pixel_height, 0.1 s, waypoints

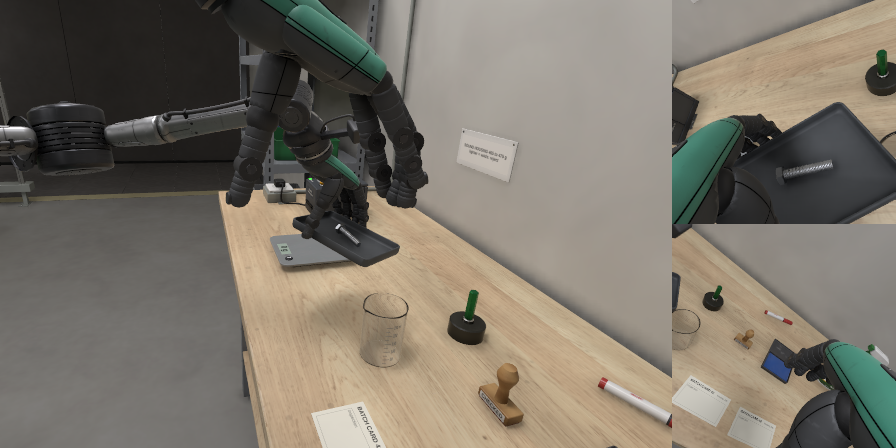R -7 83 285, 0 100 0, 95 0 32, 96, tips 15 -12 123, 21 106 124, 4 106 125, -13 107 122, -28 104 102. L 18 253 617, -2 99 -13, -64 -11 -76, 96, tips 0 11 121, 23 -111 120, 4 -110 122, -13 -109 119, -29 -106 101. Camera 432, 2 37 93, 100 -6 0

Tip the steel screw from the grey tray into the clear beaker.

R318187349 L337225187501516504495t502468504i499512503m500511501r501511502l499498498
